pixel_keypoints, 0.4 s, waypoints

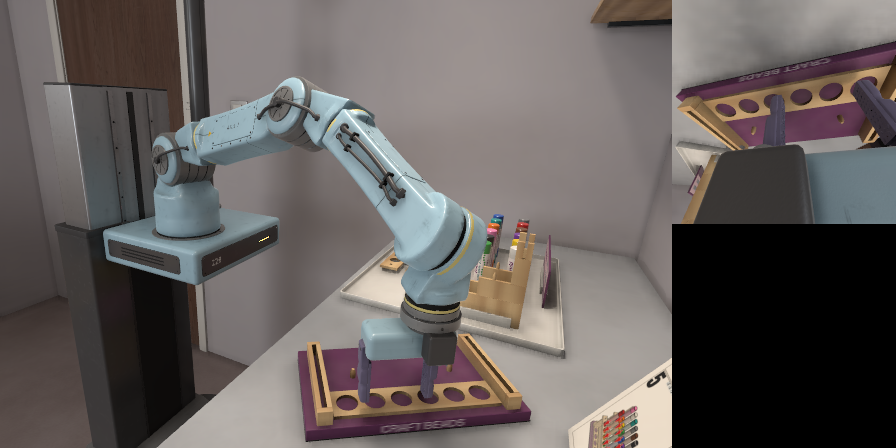R 107 201 496, -3 96 28, -99 1 -15, 68. Base. Camera 382, 4 -96 -28

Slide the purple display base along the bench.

R600597544622720541558727541 B500500500
